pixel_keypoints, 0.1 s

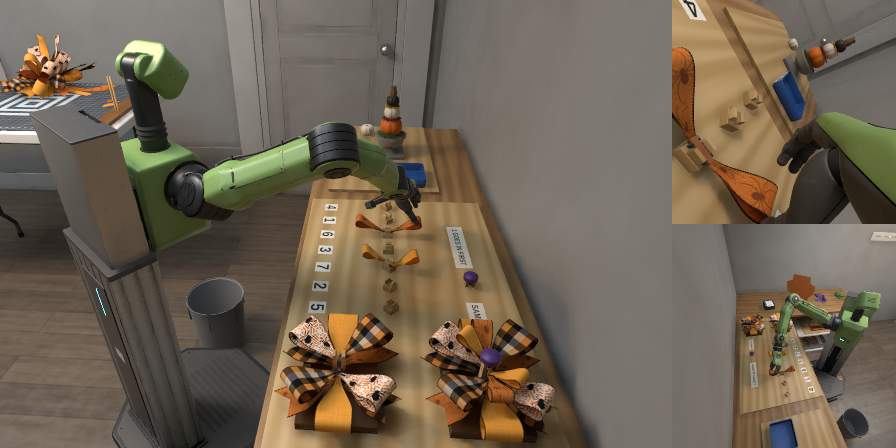R 219 -31 1324, 49 67 55, -1 -63 77, 57, tips 15 11 124, 24 82 125, 6 83 125, -10 40 66. Base. Camera 1593, 0 -84 -54

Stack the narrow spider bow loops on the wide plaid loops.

R557445515576505508573481510t500500500i500501500m500499500r500500499 B500500500
